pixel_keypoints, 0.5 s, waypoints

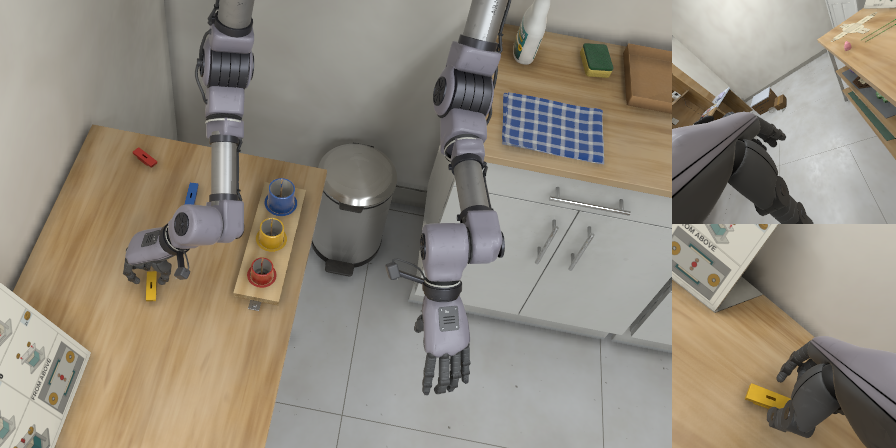R -383 110 1623, -9 57 81, -99 -15 -1, 21, tips 15 21 124, 23 71 126, 5 44 74, -11 40 66, -27 38 59. L 157 234 1392, -10 57 81, -15 -82 56, 96, tips 15 12 123, 26 -105 124, 5 -106 125, -16 -106 122, -40 -102 103. Base. Camera 1452, 10 -57 -81

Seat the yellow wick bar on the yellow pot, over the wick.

R308539506322589506306584506t500503500i500498500m500500500r500500500l500500501 L602649500
